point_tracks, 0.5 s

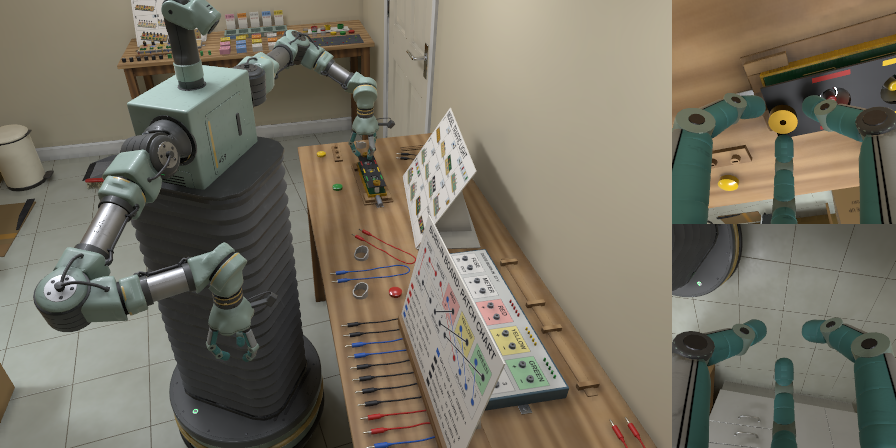R -216 277 1187, 2 82 57, -9 57 -81, 35, tips 0 -25 147, 22 13 147, -22 13 147. L 110 -259 1971, 5 81 58, 39 52 -76, 37, tips 0 26 146, 23 -14 146, -24 -13 147. Base. Camera 1016, -4 -81 -58
0: (229.5, 309.4, 1.118)
1: (239.5, 339.8, 1.209)
2: (233.5, 359.0, 1.164)
3: (0.000, -0.025, 0.147)
4: (0.022, 0.013, 0.147)
5: (-0.022, 0.013, 0.147)
10: (364.6, 121.7, 1.901)
11: (368.5, 155.3, 1.949)
12: (361.7, 148.7, 1.992)
13: (0.000, 0.026, 0.146)
14: (0.023, -0.014, 0.146)
15: (-0.024, -0.013, 0.147)
base: (0.000, 0.000, 0.000)

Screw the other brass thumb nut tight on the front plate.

0: (229.4, 309.5, 1.118)
1: (239.5, 339.8, 1.209)
2: (233.5, 359.0, 1.164)
10: (365.4, 121.4, 1.903)
11: (367.9, 154.0, 1.958)
12: (363.3, 149.5, 1.987)
13: (0.000, 0.017, 0.146)
14: (0.015, -0.008, 0.147)
15: (-0.014, -0.008, 0.147)
